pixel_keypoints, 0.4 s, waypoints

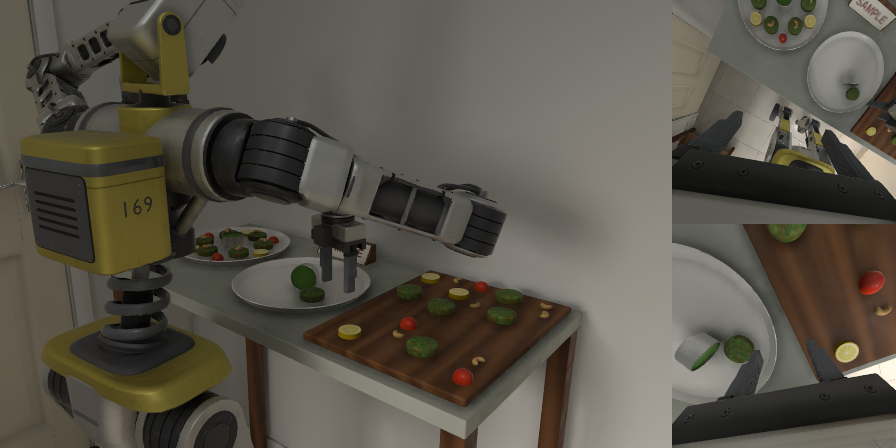R 3 107 1066, 0 96 27, 59 22 -78, 61. L -338 -167 1085, 6 92 40, 92 10 -37, 110. Base. Camera 462, 0 -96 -27

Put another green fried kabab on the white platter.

R558520385543608393571633382 L314276500353373500300368500
